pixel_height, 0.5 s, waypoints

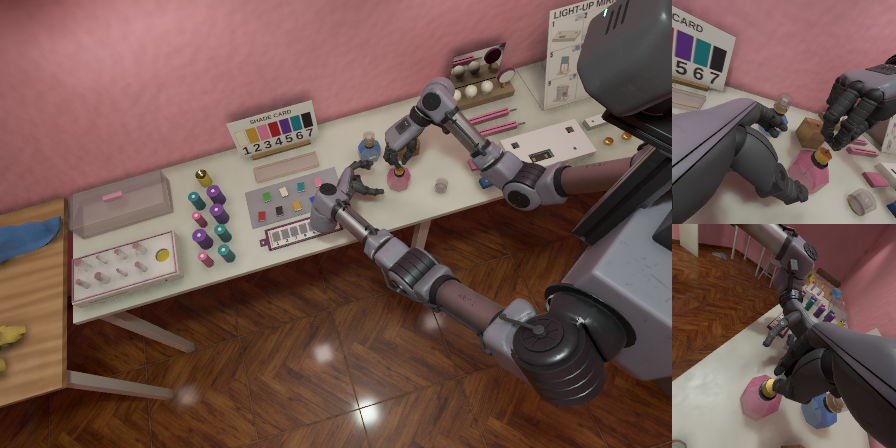R 95 1030 685, -1 99 -13, -92 -5 -38, 5, tips 15 37 124, 21 55 126, 5 57 125, -12 43 56, -28 40 51. L 17 1069 660, 84 47 29, 33 0 -95, 81, tips 15 1 124, 25 -95 126, 5 -94 125, -11 -40 66, -27 -38 59. Base. Camera 1148, -8 90 43, 100 9 0

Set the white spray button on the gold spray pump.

R400163109500500500495t502516494i499491497m500493497r500499501l500500500 L373177080500500500499t500500500i500500500m500500500r500500500l500500500 B500500500
